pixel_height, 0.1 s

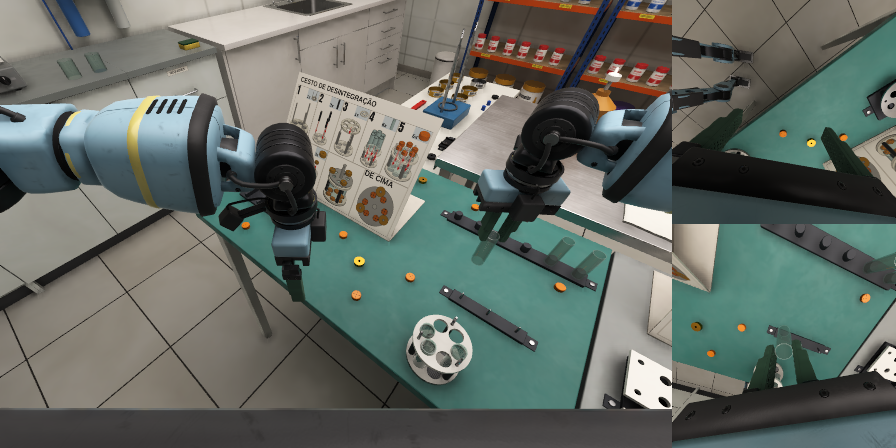R 279 388 339, 0 100 1, 100 0 -9, 23. L -59 411 290, 1 100 0, 1 0 100, 110. Base. Head 0 47. Camera 561, 0 73 68, 100 0 0

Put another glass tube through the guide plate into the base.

R490251183499483500477 L301263150 B500500500
